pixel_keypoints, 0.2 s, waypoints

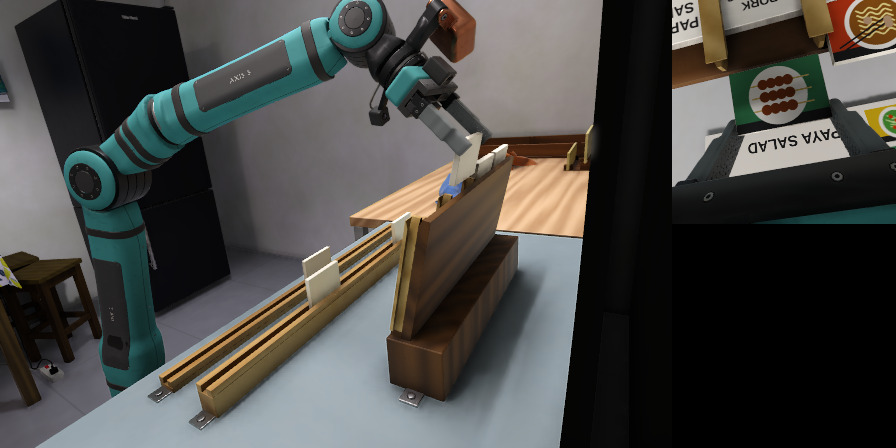R 185 -115 533, 64 74 -18, 57 -30 76, 87. Camera 373, -11 -95 -30

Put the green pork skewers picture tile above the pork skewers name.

R573296506621393514643377500
